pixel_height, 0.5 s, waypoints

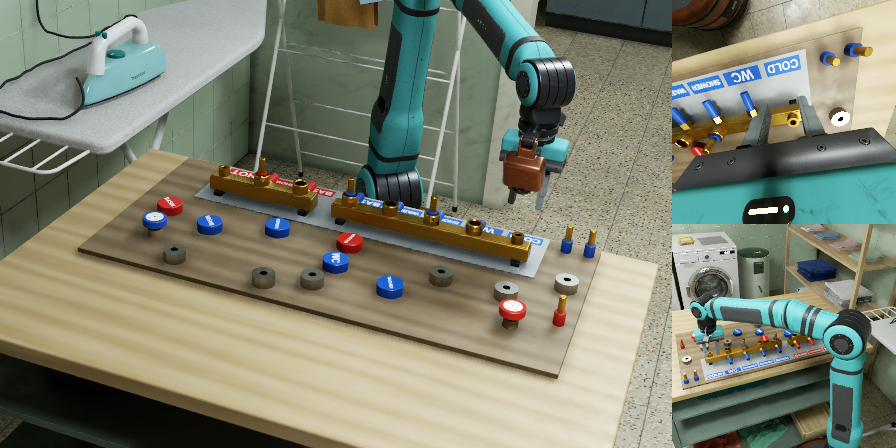R 395 888 1744, -1 100 0, 93 1 -36, 38. Base. Camera 1004, 3 48 88, 100 -6 0

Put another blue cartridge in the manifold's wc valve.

R572209099500500499500 B500500500
